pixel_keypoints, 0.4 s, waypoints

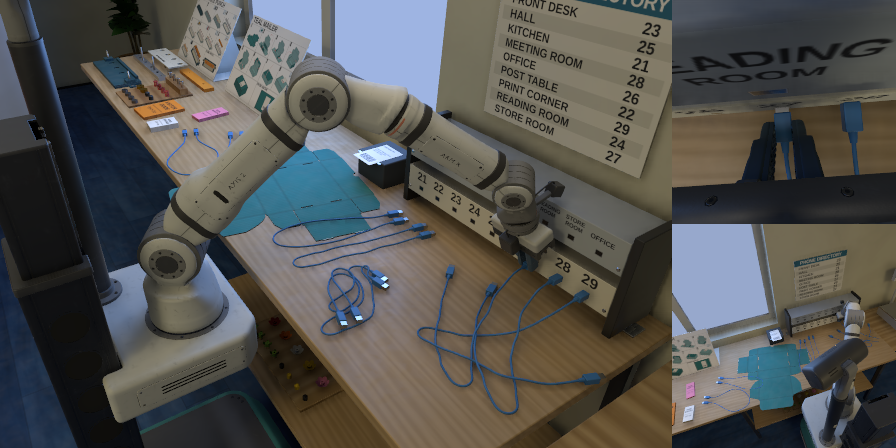R 385 75 1120, 35 64 69, 54 47 -70, 14. Base. Camera 745, 0 -84 -55

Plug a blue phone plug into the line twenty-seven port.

R687498510691549505699557514
